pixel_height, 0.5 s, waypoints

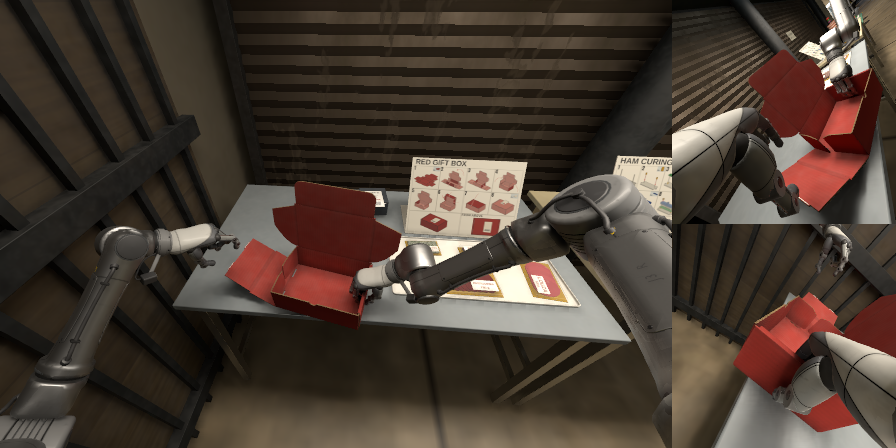R 84 697 433, -8 100 2, -98 -8 19, 3, tips 17 40 134, 21 60 135, 6 59 135, -12 58 130. L -311 542 480, 23 93 30, -78 36 -51, 40, tips 13 -12 129, 16 -89 130, 7 -47 80, -11 -44 71. Base. Head 5 41. Camera 728, 0 66 75, 100 0 0

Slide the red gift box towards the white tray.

R371298030499497499497t501528487i501482492m499491496r500498499 L220253191493482489514t498510504i500490506m500500499r500500499 B500500500
